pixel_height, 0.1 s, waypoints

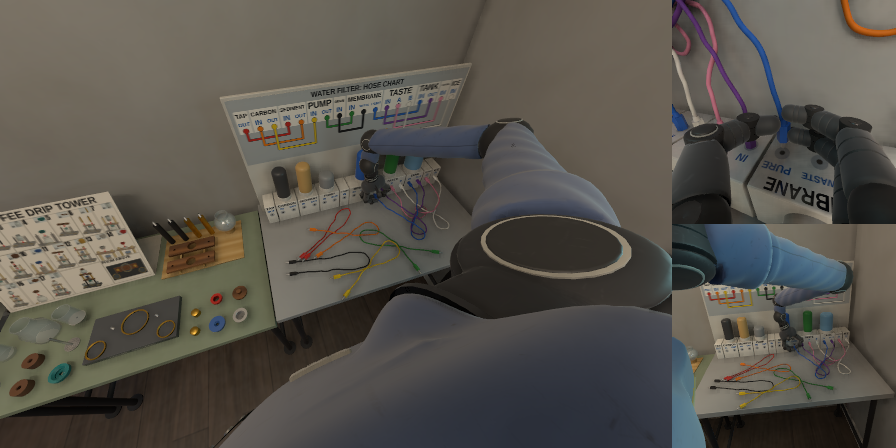R 203 849 826, 27 94 20, -93 31 -21, 4, tips 0 -16 158, 15 6 162, -15 15 162. Base. Head -34 52. Camera 903, 0 79 62, 100 0 0

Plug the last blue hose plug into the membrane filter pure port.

R376197057505494501496t500510495i500490494m500488494 B500500500 E502500
